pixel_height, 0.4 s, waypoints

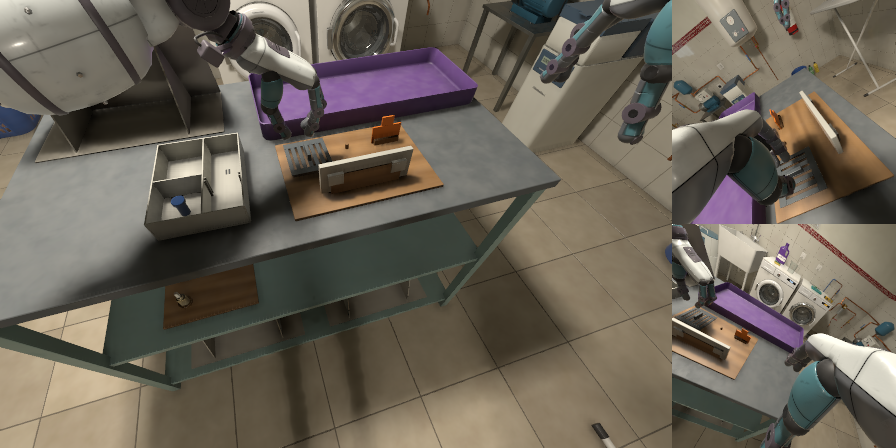R 337 206 359, 0 100 0, -19 0 98, 119, tips 21 -14 152, 30 130 154, 6 130 155. L -79 349 492, -1 100 -1, -93 -1 -37, 25, tips 21 -36 153, 30 -81 155, 6 -81 154. Base. Camera 446, 0 81 59, 100 0 0

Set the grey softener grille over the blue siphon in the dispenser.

R590095240500500500500t500500500i500500500 L304134072501510500501t500500500i500500500m500500500 B500500500
